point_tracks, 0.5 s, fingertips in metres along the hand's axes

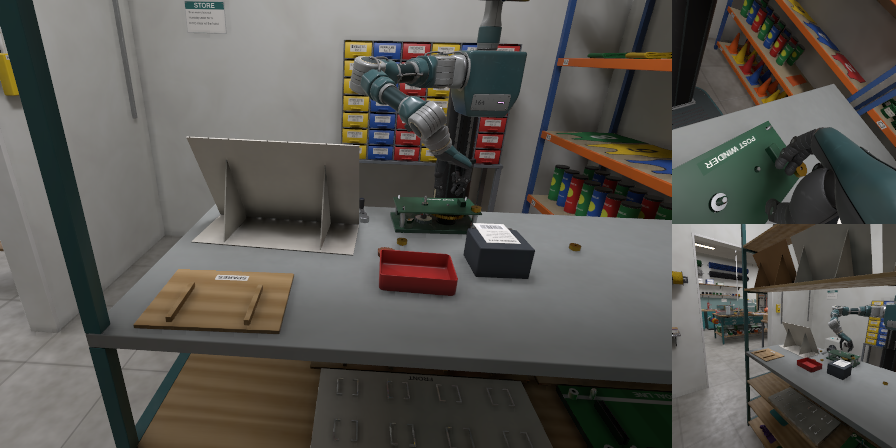R 311 -92 1100, -2 93 38, 92 -13 36, 35, tips 15 22 125, 24 72 125, 6 72 125, -10 40 66, -21 39 59. Base. Camera 455, 2 -92 -39
0: (453.1, 146.5, 1.055)
1: (439.2, 190.8, 1.090)
2: (455.5, 188.8, 1.110)
3 thumb: (0.015, 0.022, 0.125)
4 index: (0.024, 0.072, 0.125)
5 middle: (0.006, 0.072, 0.125)
6 ring: (-0.010, 0.040, 0.066)
7 little: (-0.021, 0.039, 0.059)
base: (0.000, 0.000, 0.000)

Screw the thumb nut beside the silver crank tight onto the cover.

0: (417.6, 143.9, 1.079)
1: (414.0, 189.2, 1.099)
2: (412.9, 183.6, 1.150)
3 thumb: (0.015, 0.022, 0.124)
6 ring: (-0.010, 0.041, 0.066)
